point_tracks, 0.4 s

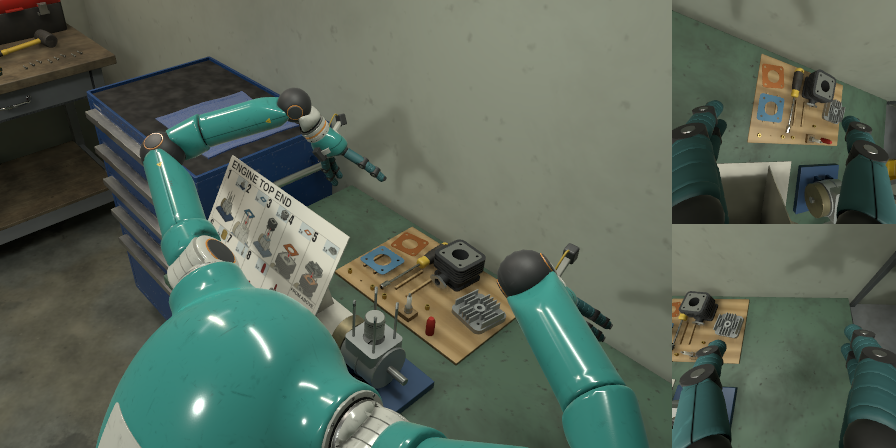R 365 135 1010, 49 28 83, 71 42 -56, 126, tips 0 -75 146, 12 74 147, -12 74 147. L 48 -110 1431, 58 60 55, 66 4 -75, 126, tips 0 75 145, 12 -74 147, -12 -74 147. Base. Camera 1017, 0 -80 -60
0: (542.7, 292.0, 0.911)
1: (519.0, 284.6, 1.051)
2: (600.9, 328.8, 0.969)
3: (0.000, -0.075, 0.146)
4: (0.012, 0.074, 0.147)
5: (-0.012, 0.074, 0.147)
10: (325.3, 140.7, 1.365)
11: (378.4, 175.1, 1.376)
12: (334.9, 176.3, 1.485)
13: (0.000, 0.075, 0.145)
14: (0.012, -0.074, 0.147)
15: (-0.012, -0.074, 0.147)
base: (0.000, 0.000, 0.000)

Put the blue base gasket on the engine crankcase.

0: (543.1, 291.8, 0.910)
1: (519.1, 284.3, 1.051)
2: (601.0, 328.6, 0.969)
10: (343.0, 155.1, 1.383)
11: (391.5, 194.8, 1.384)
12: (348.7, 193.9, 1.496)
